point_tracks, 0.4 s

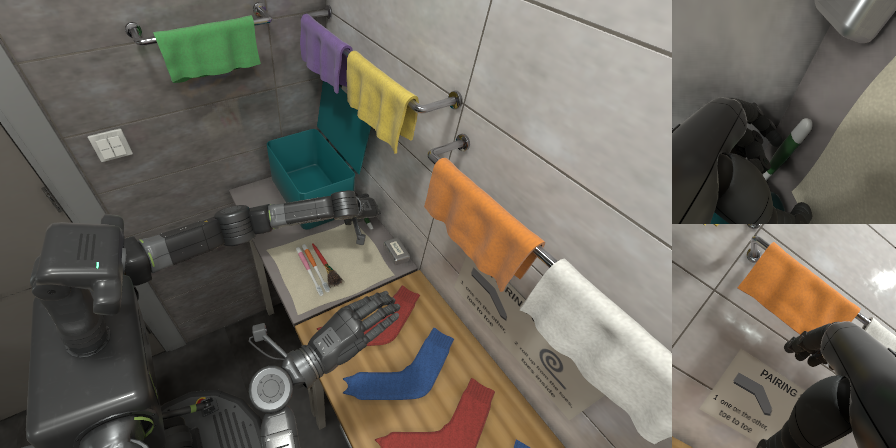R 64 184 737, 67 4 74, 47 -80 -38, 96, tips 15 -12 123, 21 106 124, 4 106 125, -13 107 122, -28 104 102. L 78 -16 1255, -23 27 94, -91 29 -30, 39, tips 15 -9 120, 15 -82 118, 6 -43 74, -10 -40 66, -21 -39 60. Base. Camera 1755, 0 -69 -73
0: (325.7, 329.4, 0.647)
1: (353.8, 339.4, 0.759)
2: (384.1, 296.9, 0.715)
3: (0.015, -0.012, 0.123)
4: (0.021, 0.106, 0.124)
5: (0.004, 0.106, 0.125)
6: (-0.013, 0.107, 0.122)
7: (-0.028, 0.104, 0.102)
10: (370.4, 207.1, 1.142)
11: (350.8, 220.9, 1.246)
12: (366.9, 215.7, 1.264)
13: (0.015, -0.009, 0.120)
14: (0.015, -0.082, 0.118)
15: (0.006, -0.043, 0.074)
16: (-0.010, -0.040, 0.066)
17: (-0.021, -0.039, 0.060)
base: (0.000, 0.000, 0.000)

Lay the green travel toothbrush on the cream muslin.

0: (325.7, 329.4, 0.647)
1: (353.9, 339.5, 0.759)
2: (384.1, 296.9, 0.715)
10: (368.8, 208.5, 1.150)
11: (351.1, 221.2, 1.256)
12: (365.3, 217.2, 1.270)
13: (0.016, -0.015, 0.107)
14: (0.016, -0.078, 0.108)
15: (0.006, -0.044, 0.075)
16: (-0.010, -0.040, 0.067)
